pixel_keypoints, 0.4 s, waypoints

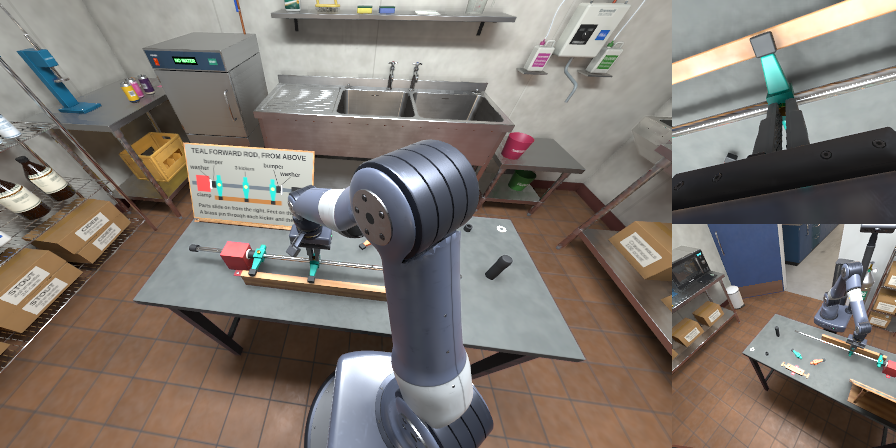R -67 100 693, 2 67 74, -99 -8 10, 8. Base. Head 8 48. Camera 1525, 0 -67 -74

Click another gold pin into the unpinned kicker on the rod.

R474508496484547496470545498 B500500500
